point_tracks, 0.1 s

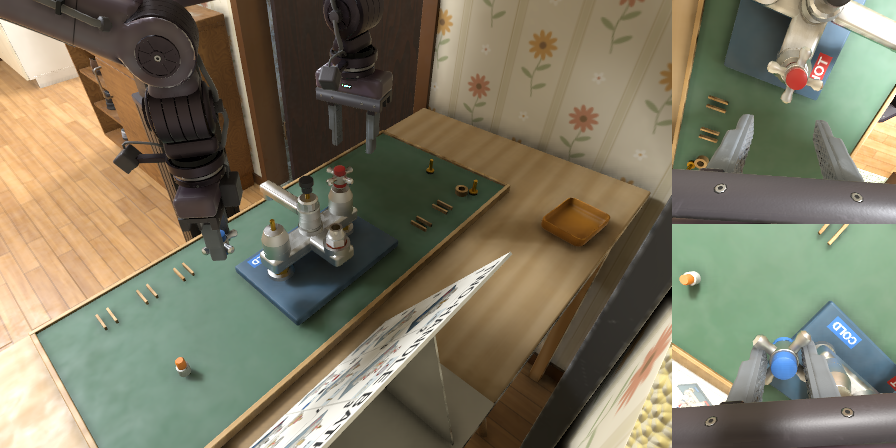R -168 27 627, 3 75 66, -4 -66 75, 30. L 30 -141 732, 3 75 66, -88 -30 38, 53. Base. Camera 580, -4 -75 -66
0: (199.5, 173.4, 0.548)
1: (216.5, 254.0, 0.608)
2: (222.1, 230.1, 0.646)
10: (352.6, 70.2, 0.652)
11: (334.2, 135.1, 0.746)
12: (372.5, 144.7, 0.718)
base: (0.000, 0.000, 0.000)

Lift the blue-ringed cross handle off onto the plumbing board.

0: (176.6, 204.4, 0.550)
1: (198.1, 273.5, 0.622)
2: (200.6, 263.4, 0.637)
10: (342.7, 77.7, 0.642)
11: (323.3, 145.1, 0.729)
12: (365.5, 149.8, 0.714)
